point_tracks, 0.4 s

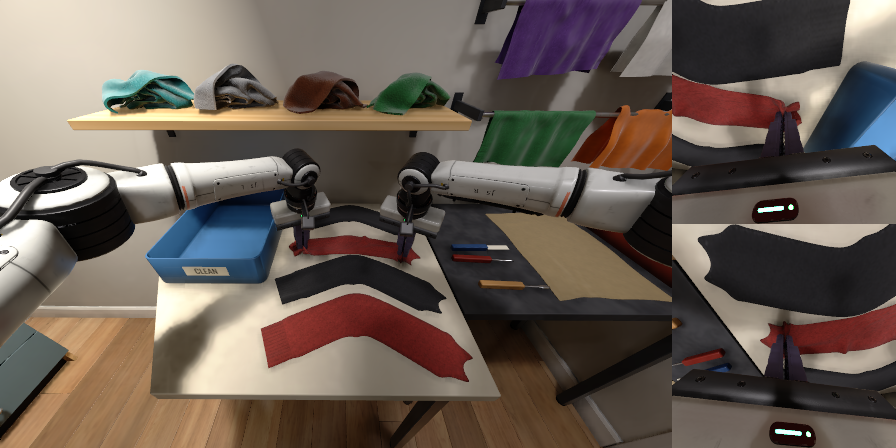R 184 72 609, 12 64 76, -86 -31 40, 4. L -96 58 629, -11 63 77, -91 25 -33, 4. Base. Head 0 38. Camera 451, 0 -79 -61
0: (408.3, 221.1, 0.517)
1: (407.0, 251.1, 0.604)
2: (398.4, 248.0, 0.614)
10: (300.2, 215.5, 0.537)
11: (296.8, 244.8, 0.625)
12: (304.8, 242.4, 0.633)
base: (0.000, 0.000, 0.000)
head: (-0.002, 0.659)

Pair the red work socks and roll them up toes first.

0: (410.9, 204.2, 0.472)
1: (409.2, 240.0, 0.557)
2: (399.8, 236.8, 0.567)
10: (301.1, 200.3, 0.487)
11: (297.1, 234.7, 0.574)
12: (305.9, 232.3, 0.582)
